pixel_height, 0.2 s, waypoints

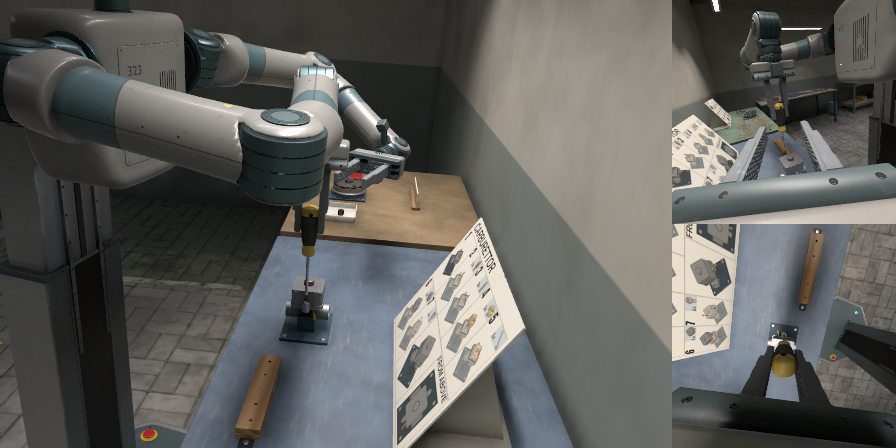R -24 405 1000, 0 100 0, -100 0 6, 33. L 59 374 1207, -45 3 -89, -89 -1 45, 56. Base. Camera 660, 2 37 93, 100 -6 0

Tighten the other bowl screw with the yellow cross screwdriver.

R310224255500428500467 L350179286500500500500 B499500500
